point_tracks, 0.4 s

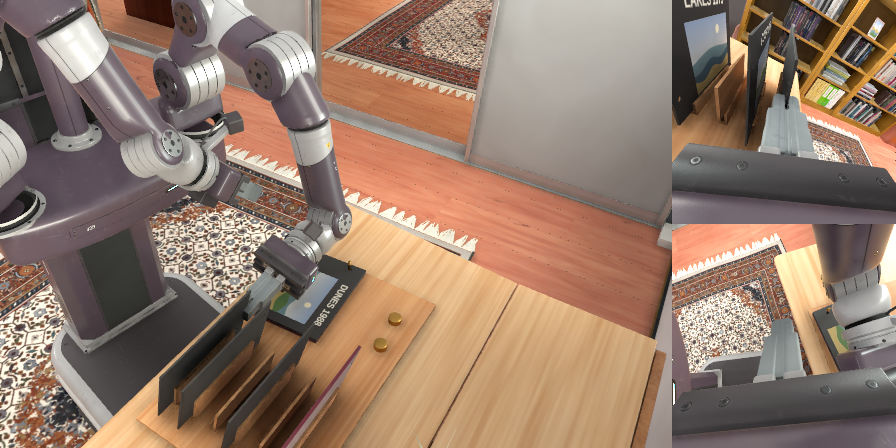R -141 -55 951, 47 20 86, 74 44 -51, 0. L -136 129 863, -56 61 -56, -81 -55 20, 2. Base. Camera 741, 1 -76 -65
0: (203.4, 170.5, 0.848)
1: (247.2, 188.1, 0.956)
2: (255.1, 193.0, 0.946)
10: (292.9, 256.7, 0.931)
11: (239.8, 303.1, 0.865)
12: (251.2, 311.7, 0.861)
base: (0.000, 0.000, 0.000)

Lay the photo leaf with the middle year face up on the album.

0: (203.6, 170.5, 0.848)
1: (247.3, 188.1, 0.956)
2: (255.4, 193.1, 0.946)
10: (298.5, 246.7, 0.927)
11: (246.5, 293.2, 0.862)
12: (256.8, 300.8, 0.858)
